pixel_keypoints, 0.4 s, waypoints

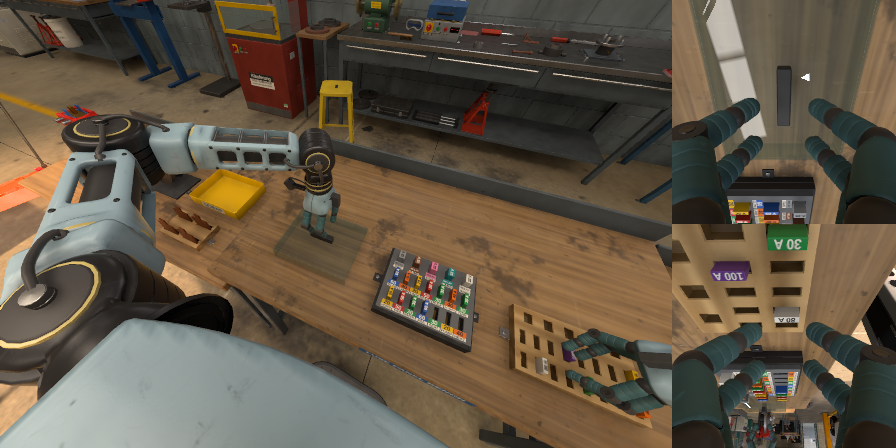R 454 262 415, -42 39 82, -42 72 -55, 34, tips 18 -25 131, 19 25 131, -19 25 131, -19 -25 131. L -36 -1 598, 0 61 79, 42 -72 55, 38, tips 19 27 131, 19 -27 131, -19 -27 131, -19 27 131. Base. Camera 586, 0 -61 -79

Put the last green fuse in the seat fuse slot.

R867754514758710511766757511t500500500i500500500m500500500r500500500 L483449500489488497482508504t500500499i500500500m500500500r500500500 B500500500
